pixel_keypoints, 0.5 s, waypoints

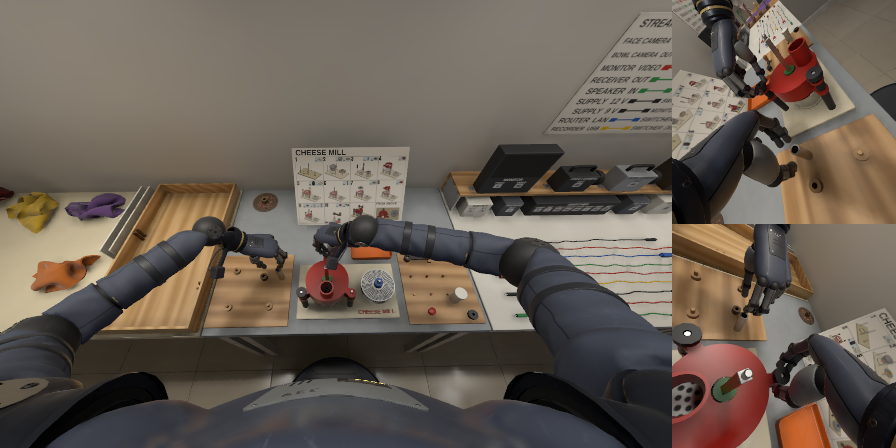R -27 89 719, 0 59 81, -80 -49 35, 22, tips 14 29 125, 24 66 125, 6 66 125, -9 40 58, -21 40 53. L -202 127 723, 0 58 81, -98 15 -11, 29, tips 15 -24 124, 24 -69 125, 7 -69 125, -10 -40 66, -21 -39 60. Base. Head 0 54. Camera 1624, 0 -58 -81

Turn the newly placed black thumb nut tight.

R489509499490547499491535501t501503499i499497499m500497499r499501499l500501499 L425530500425561499444557500t500500500i500500500m500500500r500500501l501500500 B500500500
